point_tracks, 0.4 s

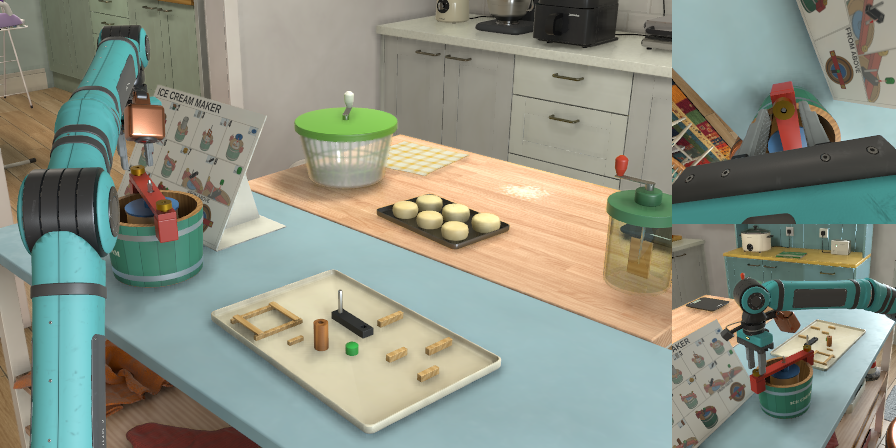R -395 -124 1632, 2 92 38, 89 -19 42, 38. Camera 691, -1 -92 -38
0: (129.2, 101.1, 1.586)
1: (121.4, 162.7, 1.620)
2: (150.3, 158.0, 1.645)

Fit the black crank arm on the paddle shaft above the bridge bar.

0: (150.3, 92.8, 1.535)
1: (142.7, 156.5, 1.569)
2: (170.6, 151.9, 1.593)
